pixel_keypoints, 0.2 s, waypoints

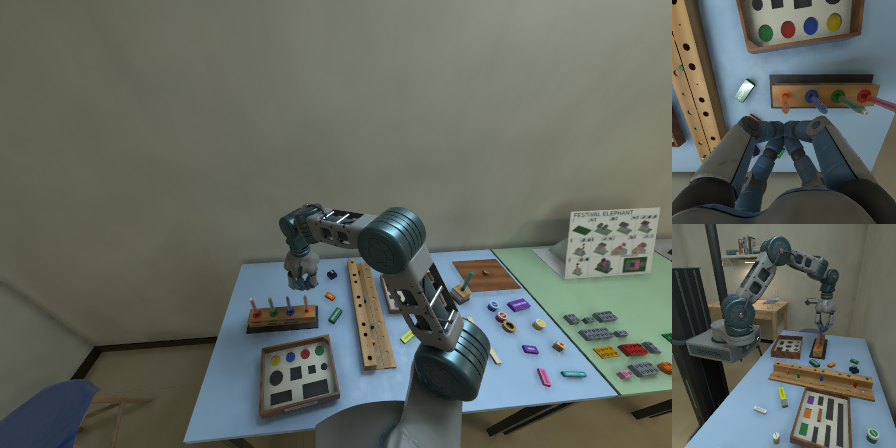R -106 205 765, 0 79 61, -76 -40 51, 2, tips 0 -10 157, 11 0 157, 0 11 157, -10 0 158. Base. Camera 1569, 0 -79 -61

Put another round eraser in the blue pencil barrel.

R451553467456592473454588467t500504497i492500496m500492495r509500495 B499500500
